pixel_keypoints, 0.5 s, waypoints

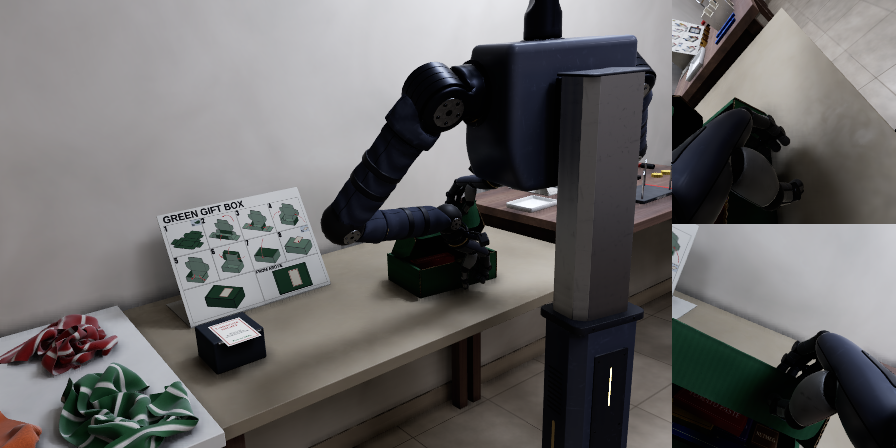R 331 -35 1677, -29 86 41, -43 -50 75, 27, tips 17 28 123, 21 70 124, 4 71 125, -13 71 122, -27 71 110. L 361 150 1592, 0 93 36, -79 22 -57, 45, tips 15 -17 124, 21 -77 125, 4 -77 125, -13 -77 122, -27 -79 109. Base. Camera 658, -7 -96 -28

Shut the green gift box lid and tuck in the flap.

R649463478628517497621501488t500502499i500502500m500502500r500504500l500505500 L623514466613584467628575464t500495500i500507500m500507500r500507500l500507500 B500500500
